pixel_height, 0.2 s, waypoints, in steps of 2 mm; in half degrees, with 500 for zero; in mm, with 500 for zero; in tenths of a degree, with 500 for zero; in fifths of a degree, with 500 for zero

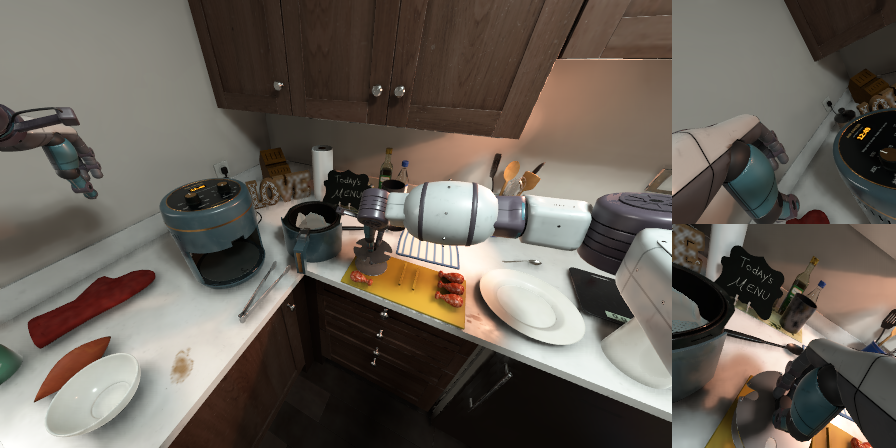R 132 529 606, -1 100 1, 45 0 89, 15, tips 21 36 153, 34 69 154, 9 74 154. L -549 216 460, -13 97 21, 51 25 -82, 49, tips 22 -23 153, 30 -93 154, 6 -93 154. Base. Head 0 36. Camera 1546, 0 59 81, 100 0 0

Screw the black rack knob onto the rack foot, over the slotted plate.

R372244508499506500485t503528491i497487495m499487494 L088180665500500500499t500500500i500500500m500500500 B500500500
